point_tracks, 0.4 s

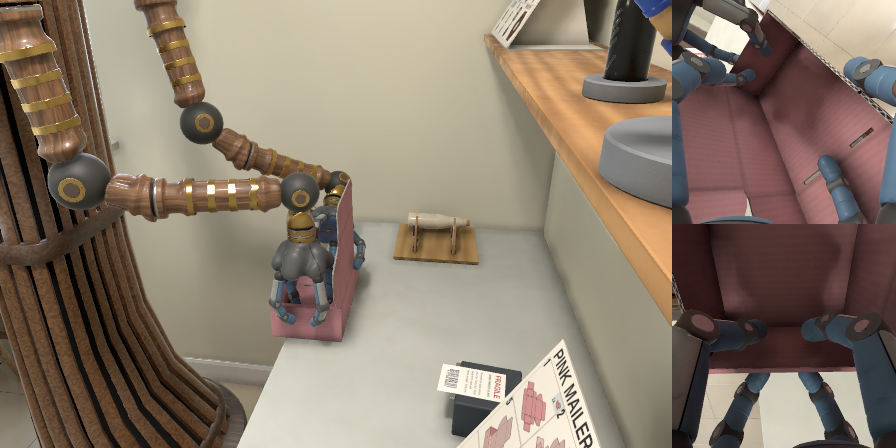R -67 194 1200, 2 92 40, 57 32 -76, 54, tips 0 -37 178, 37 0 179, 0 37 179, -36 0 178. L -35 102 1378, -14 76 -63, -97 3 26, 157, tips 0 87 178, 86 0 179, 1 -89 179, -71 1 179. Base. Camera 1490, -2 -92 -40
0: (302.1, 262.5, 1.152)
1: (296.1, 303.2, 1.228)
2: (313.6, 318.0, 1.172)
3: (0.000, -0.037, 0.178)
4: (0.037, 0.000, 0.179)
5: (0.000, 0.037, 0.179)
6: (-0.036, 0.000, 0.178)
10: (328.4, 227.1, 1.453)
11: (288.5, 263.6, 1.400)
12: (355.2, 262.8, 1.355)
13: (0.000, 0.087, 0.178)
14: (0.086, 0.000, 0.179)
15: (0.001, -0.089, 0.179)
16: (-0.071, 0.001, 0.179)
base: (0.000, 0.000, 0.000)

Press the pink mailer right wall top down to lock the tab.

0: (298.6, 248.6, 1.120)
1: (292.3, 291.2, 1.196)
2: (310.2, 305.9, 1.140)
3: (0.000, -0.036, 0.178)
6: (-0.037, 0.000, 0.178)
10: (328.6, 228.1, 1.455)
11: (291.3, 264.3, 1.399)
12: (352.2, 263.6, 1.357)
13: (0.000, 0.085, 0.179)
15: (0.000, -0.086, 0.179)
16: (-0.079, 0.000, 0.179)
